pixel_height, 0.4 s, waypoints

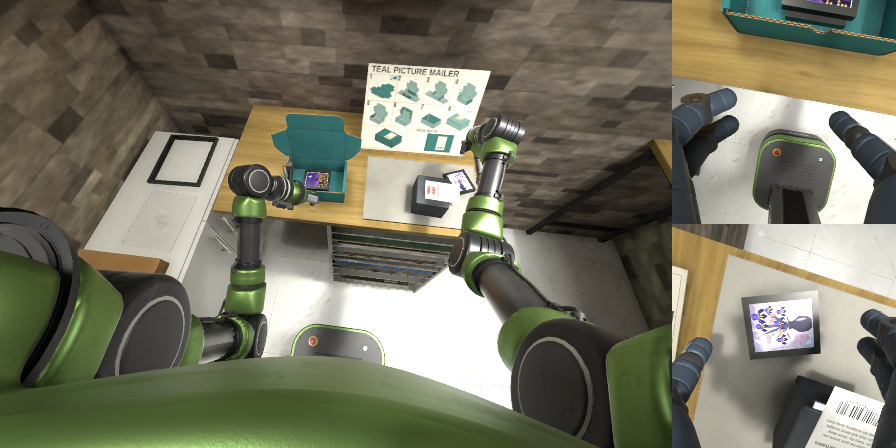R 467 696 585, 27 96 4, 26 -3 -97, 116, tips 0 -67 145, 12 66 147, -12 66 147. L -118 679 422, 1 94 34, 100 0 -3, 71, tips 0 45 145, 12 -44 146, -12 -43 146. Base. Camera 815, 0 89 46, 100 0 0

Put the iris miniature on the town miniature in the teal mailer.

R459180027500500500499t500500500i500500500m500500500 L297202136t500500500i500500500m500500500 B500500500
